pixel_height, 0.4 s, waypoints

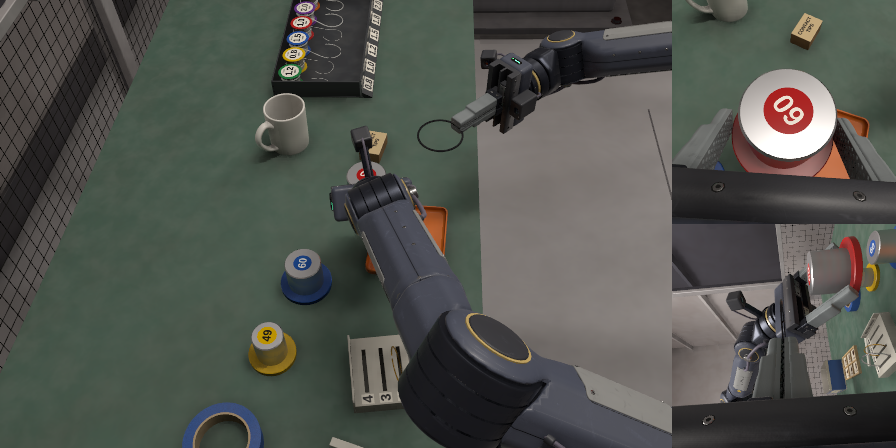R 131 700 749, -80 0 -60, 0 100 0, 1. L -15 781 688, -8 70 71, 99 1 10, 85. Camera 938, -6 78 63, 100 8 0

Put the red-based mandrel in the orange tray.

R419150228500500500499 L397191170500528499490
